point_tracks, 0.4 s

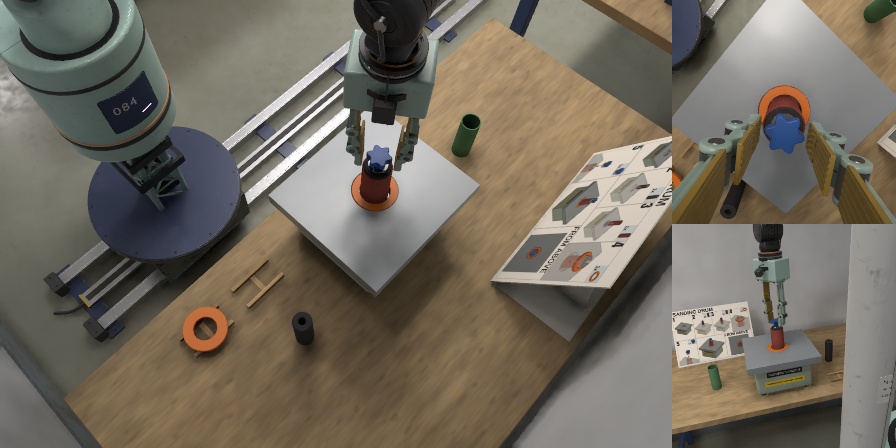R 74 -121 946, 0 42 91, 99 15 -7, 55. Camera 1113, 0 -42 -91
0: (384.2, 109.6, 0.837)
1: (356.7, 149.0, 0.949)
2: (400.5, 155.3, 0.943)

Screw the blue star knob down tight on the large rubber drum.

0: (384.1, 109.6, 0.837)
1: (364.1, 155.1, 0.944)
2: (392.6, 149.1, 0.949)
